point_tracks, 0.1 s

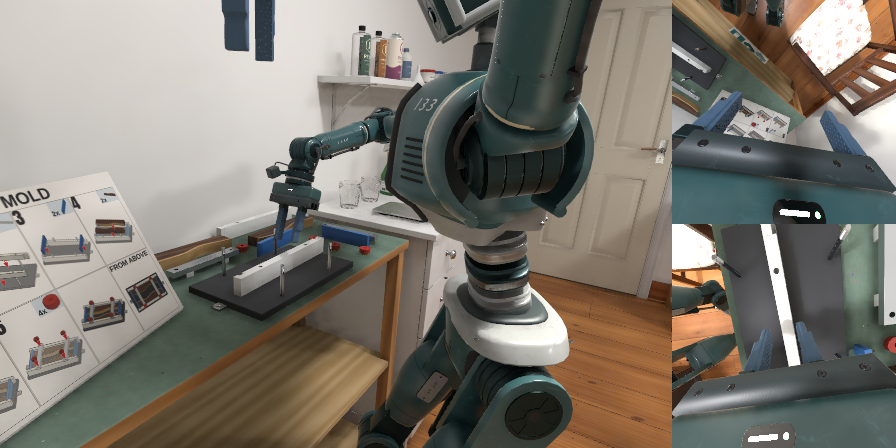R -115 28 1015, -21 98 -6, -88 -16 44, 34. L -85 -183 440, -4 96 28, -4 28 -96, 110. Base. Camera 1262, 4 -96 -28
0: (296.7, 185.4, 1.022)
1: (295.5, 237.1, 1.003)
2: (276.4, 233.1, 1.027)
10: (250.3, -94.3, 0.406)
11: (234.6, 34.4, 0.378)
12: (264.4, 49.7, 0.502)
base: (0.000, 0.000, 0.000)

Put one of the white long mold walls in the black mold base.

0: (279.5, 187.7, 0.965)
1: (285.3, 242.3, 0.973)
2: (266.0, 237.9, 0.998)
10: (249.2, -94.2, 0.406)
11: (233.6, 34.9, 0.377)
12: (263.7, 49.9, 0.502)
